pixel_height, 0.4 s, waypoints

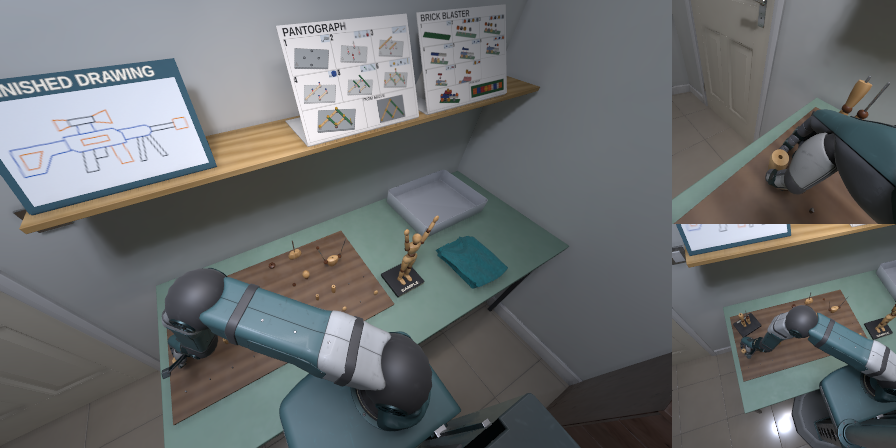R -510 893 237, -29 91 -30, -71 0 70, 14, tips 15 26 124, 15 67 125, 7 43 74. Base. Head -28 47. Camera 947, 0 73 68, 100 0 0

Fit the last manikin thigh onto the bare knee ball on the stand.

R177358054500500500486t500507499i501491498m500500497 B500500500
